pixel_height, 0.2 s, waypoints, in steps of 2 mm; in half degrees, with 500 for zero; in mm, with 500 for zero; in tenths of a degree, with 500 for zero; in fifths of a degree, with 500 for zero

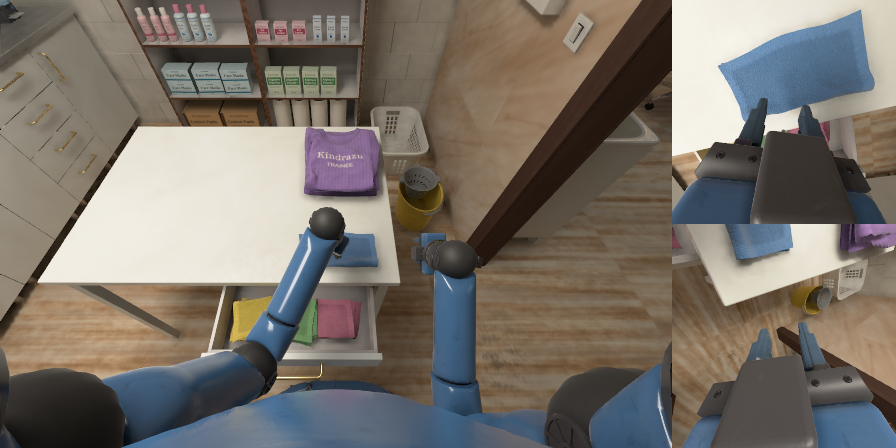R 227 665 380, 0 82 57, 0 -57 82, 40. L -18 712 409, 0 96 27, 88 13 -46, 46. Base. Head 0 55. Camera 1598, 0 82 57, 100 0 0

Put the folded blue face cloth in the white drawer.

R426247469499501500500 L331247441494486497503 B500500500
